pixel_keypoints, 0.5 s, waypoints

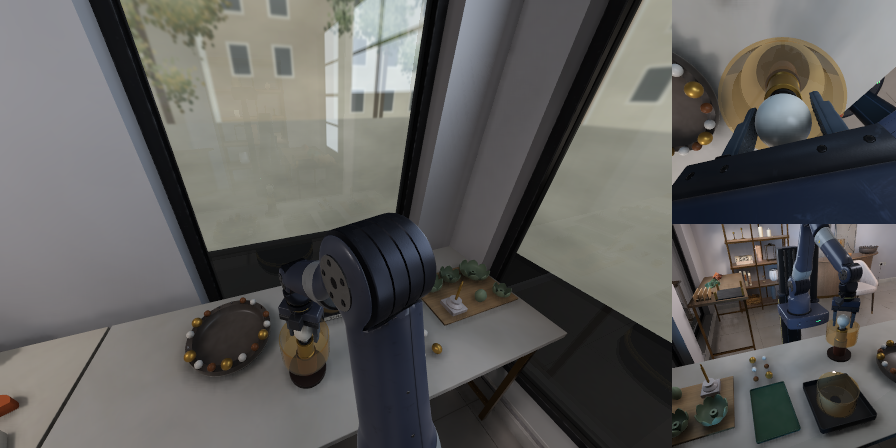R -91 316 646, 1 87 50, 96 13 -25, 63. Base. Camera 775, 0 -87 -50

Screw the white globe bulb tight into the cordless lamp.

R464620499456668469479656531 B500500500
